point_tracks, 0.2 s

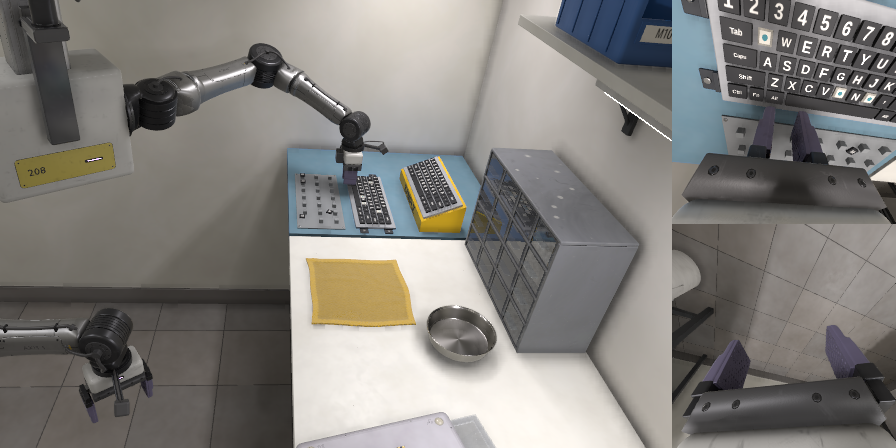R -421 340 1038, -9 83 56, -79 28 -55, 94. L 41 -144 1658, -8 83 56, 9 56 -82, 24. Camera 1591, 9 -83 -55
0: (109.9, 355.4, 0.971)
1: (147.5, 384.8, 1.069)
2: (88.3, 411.8, 1.006)
10: (352.2, 141.6, 1.591)
11: (349.1, 180.3, 1.640)
12: (347.5, 173.3, 1.676)

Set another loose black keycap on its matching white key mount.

0: (109.5, 355.4, 0.971)
1: (147.0, 384.9, 1.069)
2: (87.7, 411.8, 1.007)
10: (335.1, 140.0, 1.590)
11: (332.1, 178.8, 1.638)
12: (330.9, 171.8, 1.674)
